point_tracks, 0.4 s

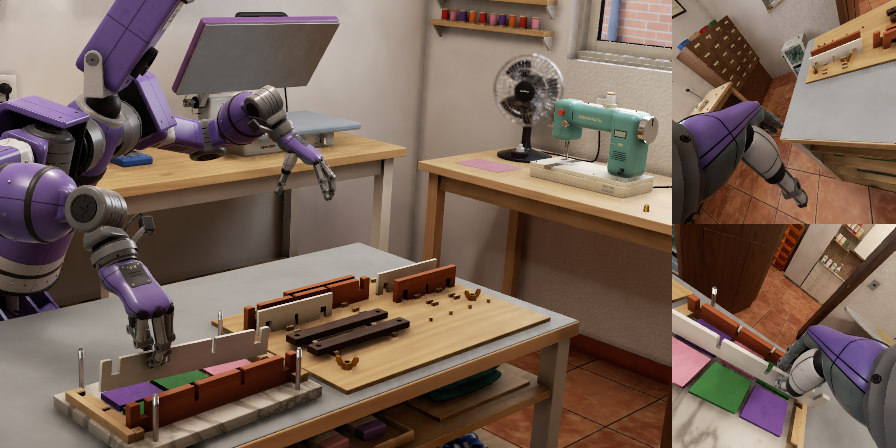R -260 187 1369, -1 96 27, 69 20 -69, 1, tips 16 39 124, 24 55 126, 7 55 125, -10 42 56. L -75 -72 2224, -5 96 27, -98 -10 19, 96, tips 15 12 123, 21 -106 124, 4 -106 125, -13 -107 122. Base. Camera 654, 4 -96 -27
0: (147.6, 274.3, 1.337)
1: (147.3, 352.5, 1.376)
2: (155.6, 356.8, 1.362)
3: (0.016, 0.039, 0.124)
4: (0.024, 0.055, 0.126)
5: (0.007, 0.055, 0.125)
6: (-0.010, 0.042, 0.056)
10: (304.3, 140.4, 2.192)
11: (278.0, 189.3, 2.235)
12: (326.9, 194.0, 2.214)
13: (0.015, 0.012, 0.123)
14: (0.021, -0.106, 0.124)
15: (0.004, -0.106, 0.125)
16: (-0.013, -0.107, 0.122)
base: (0.000, 0.000, 0.000)

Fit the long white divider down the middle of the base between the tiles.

0: (145.8, 284.0, 1.340)
1: (147.5, 361.7, 1.380)
2: (155.7, 365.8, 1.366)
3: (0.017, 0.054, 0.118)
4: (0.022, 0.046, 0.122)
5: (0.006, 0.049, 0.122)
6: (-0.010, 0.041, 0.057)
10: (304.4, 140.3, 2.192)
11: (278.0, 189.2, 2.235)
12: (326.9, 193.9, 2.213)
